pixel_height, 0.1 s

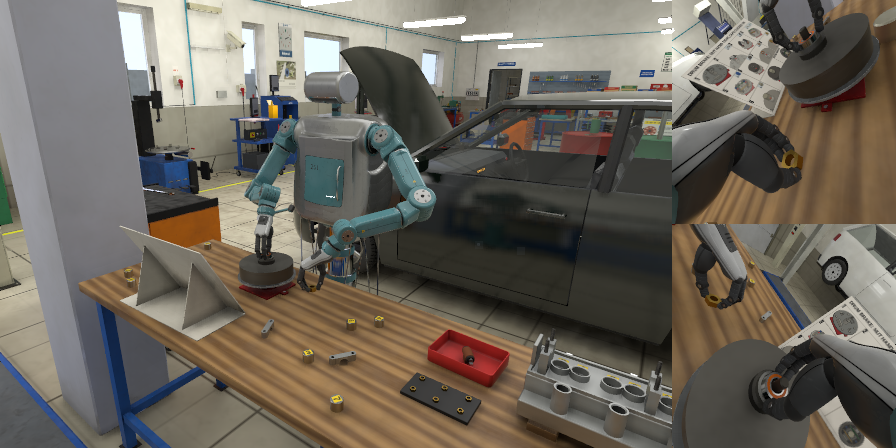R -253 578 1428, 0 100 0, -22 0 -97, 38, tips 15 18 125, 24 72 126, 7 71 125. L -76 639 1282, 0 100 -1, 99 1 16, 20, tips 16 -28 124, 24 -64 126, 6 -62 125. Base. Camera 715, 0 31 95, 100 -1 0

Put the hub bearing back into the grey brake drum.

R264248153500500500516t500493500i500509500m500511500 L304272115501491500485t501486496i499509497m500503499 B500500500
